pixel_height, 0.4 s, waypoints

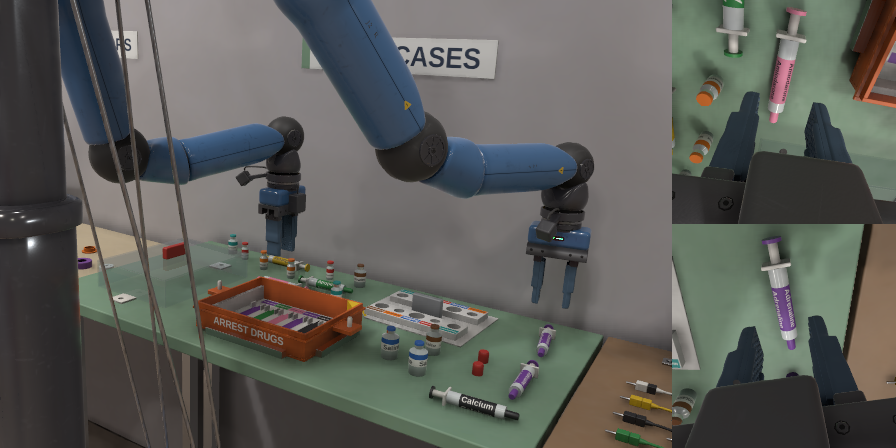R 381 360 1043, 0 100 -1, 92 0 -39, 38. L -93 360 1272, 0 100 0, -52 0 -86, 38. Base. Camera 449, 1 23 97, 100 -5 0

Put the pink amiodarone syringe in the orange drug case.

R549307070500500500500 L280257066500501500500 B500500500
